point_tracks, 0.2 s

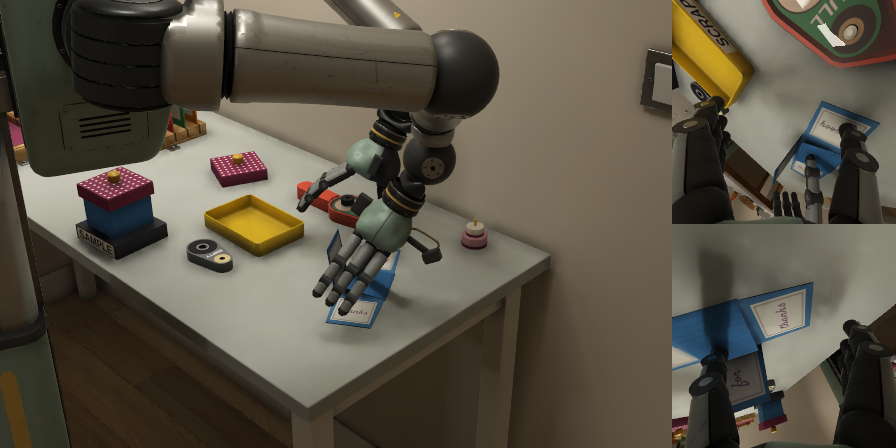R 19 90 1422, -50 79 36, -31 23 -92, 126, tips 0 -76 145, 23 74 147, 0 74 147, -23 74 147. L 14 -7 1570, -44 86 26, 89 44 5, 126, tips 0 76 145, 23 -74 146, 0 -74 146, -23 -74 147. Base. Camera 807, -2 -88 -48
0: (387.9, 219.5, 1.378)
1: (360.9, 268.2, 1.489)
2: (332.8, 295.7, 1.354)
3: (0.000, -0.076, 0.145)
4: (0.023, 0.074, 0.147)
5: (0.000, 0.074, 0.147)
6: (-0.023, 0.074, 0.147)
10: (375.6, 156.6, 1.539)
11: (381.9, 237.7, 1.574)
12: (304.9, 199.5, 1.566)
13: (0.000, 0.076, 0.145)
14: (0.023, -0.074, 0.146)
15: (0.000, -0.074, 0.146)
16: (-0.023, -0.074, 0.147)
base: (0.000, 0.000, 0.000)

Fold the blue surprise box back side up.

0: (386.3, 219.9, 1.380)
1: (359.4, 268.9, 1.490)
2: (331.2, 295.8, 1.355)
10: (373.8, 161.4, 1.544)
11: (380.6, 241.8, 1.581)
12: (303.8, 204.2, 1.573)
13: (0.000, 0.075, 0.145)
